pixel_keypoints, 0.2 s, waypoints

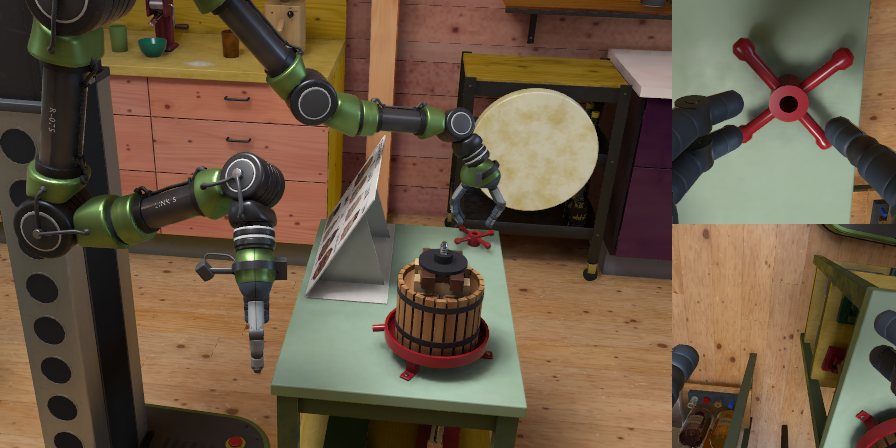R -119 170 1161, -2 90 44, -10 -44 89, 106, tips 0 -62 145, 12 61 146, -12 61 147. L 329 -12 1821, -3 90 44, 96 15 -25, 50, tips 0 34 145, 12 -33 147, -12 -33 146. Base. Camera 856, 2 -90 -44

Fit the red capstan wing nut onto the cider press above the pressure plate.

R419563500421705498421632502t500500500i500500500m500500500 L642427503653500502621493503t500500500i500500500m500500500 B500500500
